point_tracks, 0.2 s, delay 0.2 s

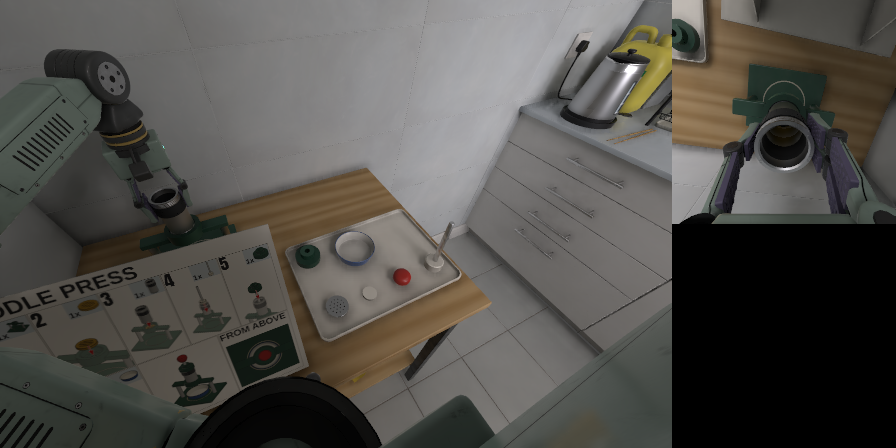R -353 -42 559, 0 69 73, -84 40 -38, 58. Base. Head -26 47. Camera 576, 0 -69 -73
0: (136.9, 153.4, 0.471)
1: (187.1, 196.7, 0.573)
2: (147.5, 210.2, 0.544)
base: (0.000, 0.000, 0.000)
head: (-0.462, 0.816)

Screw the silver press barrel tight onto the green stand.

0: (137.0, 153.4, 0.471)
1: (184.7, 201.6, 0.562)
2: (150.8, 204.9, 0.555)
head: (-0.459, 0.815)
